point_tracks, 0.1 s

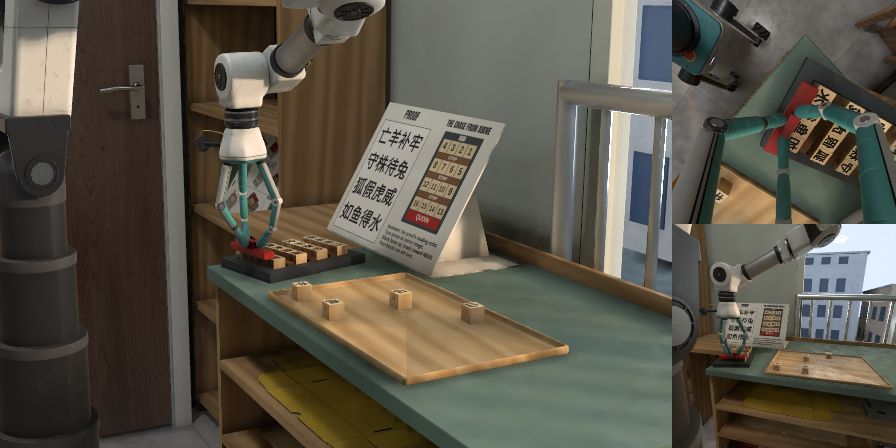R -158 29 1817, 2 97 24, 78 -16 60, 21, tips 0 -3 199, 19 10 199, -22 12 200. Base. Camera 1267, 0 -98 -22
0: (242.9, 172.8, 1.788)
1: (236.2, 241.5, 1.805)
2: (255.3, 237.5, 1.829)
3: (0.000, -0.003, 0.199)
4: (0.019, 0.010, 0.199)
5: (-0.022, 0.012, 0.200)
base: (0.000, 0.000, 0.000)

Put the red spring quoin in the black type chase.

0: (242.3, 173.0, 1.792)
1: (239.2, 240.7, 1.813)
2: (251.1, 238.1, 1.829)
3: (0.000, -0.002, 0.199)
4: (0.012, 0.009, 0.198)
5: (-0.015, 0.011, 0.198)
